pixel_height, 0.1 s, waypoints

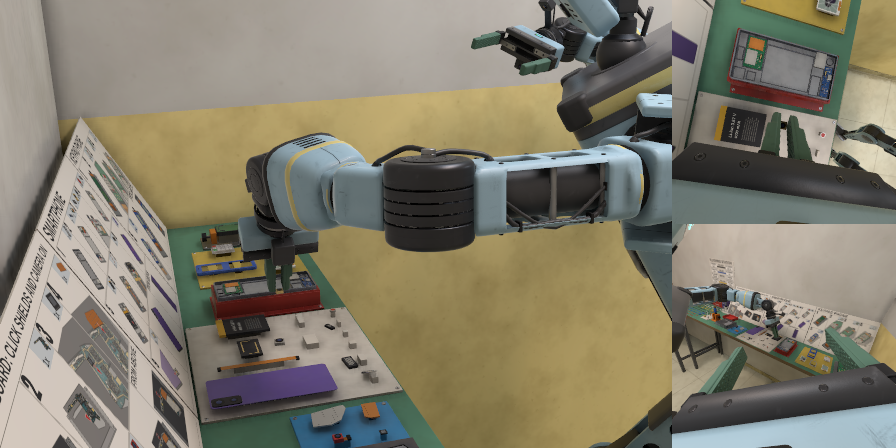R 307 140 1524, -75 7 -65, -63 -37 69, 110. L -107 434 1145, -9 91 41, 97 -2 24, 11. Base. Camera 501, -1 29 96, 100 4 0

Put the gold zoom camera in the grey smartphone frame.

R500055361 L263277067500499501499 B500500500
